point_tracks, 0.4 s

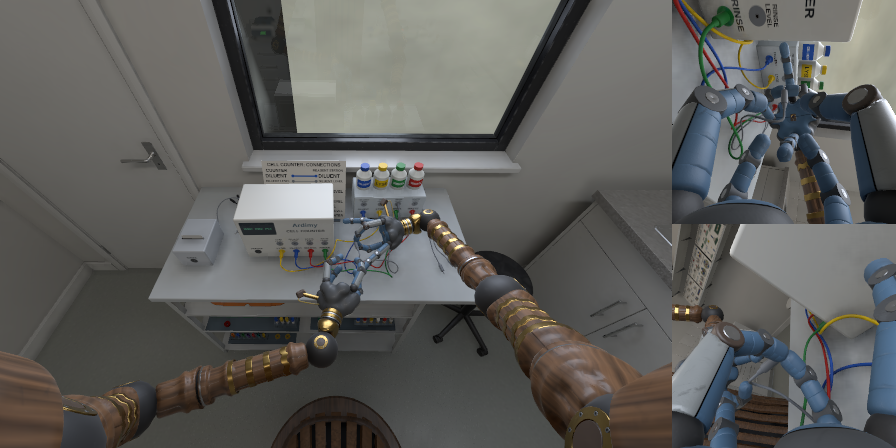R 66 63 967, -96 27 -5, 16 72 67, 0, tips 0 -7 163, 116 0 177, 0 8 163, -123 0 175. L 38 138 879, 26 -62 74, -66 -68 -34, 57, tips 0 38 179, 39 0 178, 0 -39 179, -39 0 179. Base. Head 0 50. Camera 1746, 0 -64 -77
0: (385.2, 231.5, 0.973)
1: (353.1, 238.5, 0.960)
2: (353.7, 242.3, 0.974)
3: (0.000, -0.007, 0.163)
4: (0.116, 0.000, 0.177)
5: (0.000, 0.008, 0.163)
6: (-0.123, 0.000, 0.175)
10: (337.2, 295.3, 0.790)
11: (338.8, 257.7, 0.866)
12: (354.1, 272.5, 0.892)
13: (0.000, 0.038, 0.179)
14: (0.039, 0.000, 0.178)
15: (0.000, -0.039, 0.179)
16: (-0.039, 0.000, 0.179)
base: (0.000, 0.000, 0.000)
head: (0.001, 0.874)

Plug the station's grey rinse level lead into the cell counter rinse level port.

0: (385.3, 231.5, 0.973)
1: (353.2, 238.6, 0.960)
2: (353.8, 242.3, 0.974)
3: (0.000, 0.011, 0.146)
5: (0.000, -0.019, 0.136)
6: (-0.129, 0.000, 0.171)
10: (343.5, 293.9, 0.818)
11: (341.1, 255.6, 0.885)
12: (361.3, 268.9, 0.911)
13: (0.000, 0.043, 0.179)
14: (0.043, 0.000, 0.178)
15: (0.000, -0.044, 0.179)
16: (-0.044, 0.000, 0.179)
